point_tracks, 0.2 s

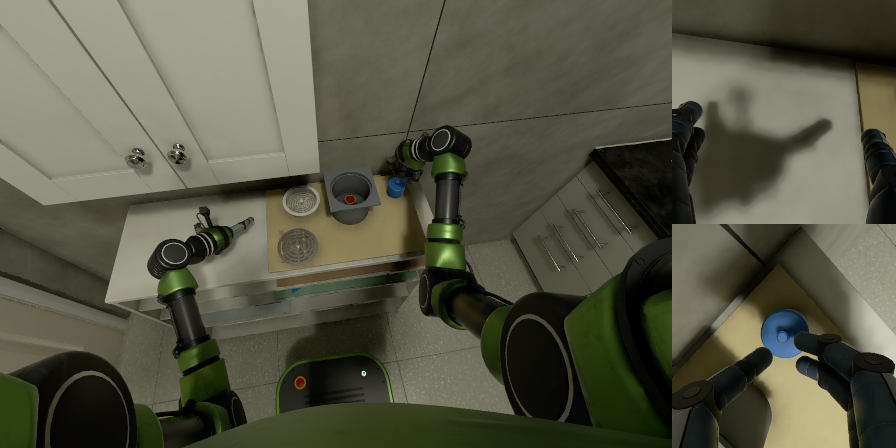R 208 -157 896, 0 29 96, 87 48 -14, 18, tips 0 -18 145, 12 17 147, -12 17 147. L -331 3 841, -16 -28 95, 98 -18 11, 126, tips 0 75 145, 12 -74 147, -12 -74 147. Camera 1605, 0 -51 -86
0: (410.6, 153.4, 0.781)
1: (395.4, 170.5, 0.898)
2: (406.2, 176.0, 0.893)
3: (0.000, -0.018, 0.145)
4: (0.012, 0.017, 0.147)
5: (-0.012, 0.017, 0.147)
10: (213.6, 237.4, 0.727)
11: (248.5, 219.6, 0.849)
12: (198.3, 228.6, 0.833)
13: (0.000, 0.075, 0.145)
14: (0.012, -0.074, 0.147)
15: (-0.012, -0.074, 0.147)

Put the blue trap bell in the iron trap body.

0: (410.4, 152.7, 0.782)
1: (395.2, 170.5, 0.900)
2: (406.2, 176.0, 0.894)
3: (0.000, -0.019, 0.146)
5: (-0.012, 0.018, 0.147)
10: (213.5, 237.4, 0.727)
11: (248.4, 219.6, 0.849)
12: (198.2, 228.6, 0.833)
